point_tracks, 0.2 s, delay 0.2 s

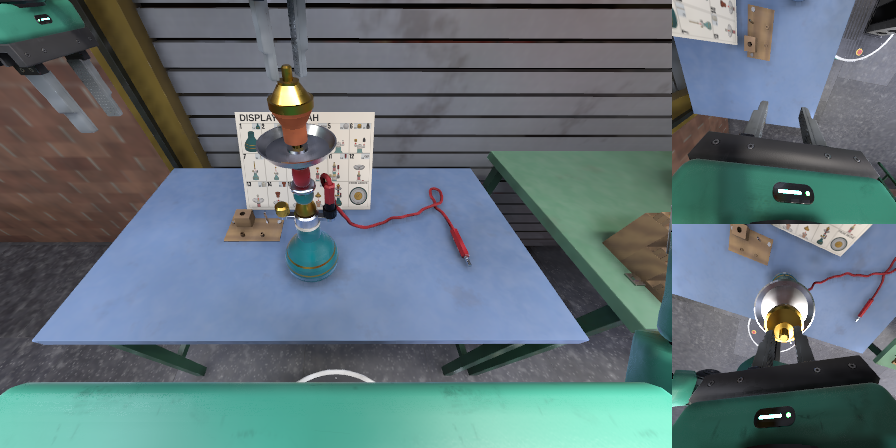R -65 -204 291, -1 67 74, 87 -37 34, 28. L -358 -164 336, 1 67 75, -1 75 -67, 46. Base. Head 0 48. Camera 542, 0 -67 -75
0: (264.0, -93.0, 0.202)
1: (267.4, 68.1, 0.283)
2: (302.0, 63.4, 0.299)
10: (9.0, 2.1, 0.247)
11: (79.7, 124.0, 0.314)
12: (111.4, 105.3, 0.359)
base: (0.000, 0.000, 0.000)
head: (0.000, 0.838)

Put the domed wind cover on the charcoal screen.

0: (271.2, -126.4, 0.190)
1: (272.4, 51.8, 0.271)
2: (308.2, 47.8, 0.287)
10: (9.2, 2.0, 0.247)
11: (79.7, 123.9, 0.314)
12: (111.5, 105.3, 0.359)
